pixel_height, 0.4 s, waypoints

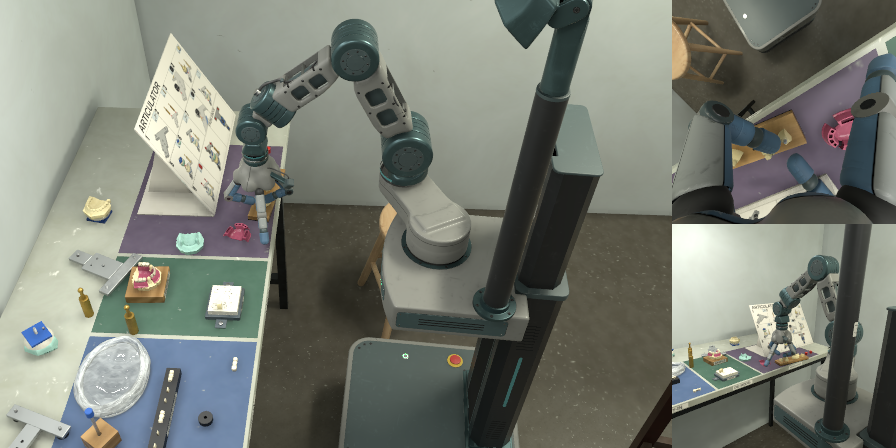R -168 1193 1265, 0 100 5, -99 1 -17, 18, tips 0 -18 127, 124 0 138, 0 18 127, -124 0 138. Base. Camera 1221, 1 70 71, 100 -2 0

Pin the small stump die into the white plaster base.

R259212007500500500501t500500500i499500500m500500500r500500500 B500500500
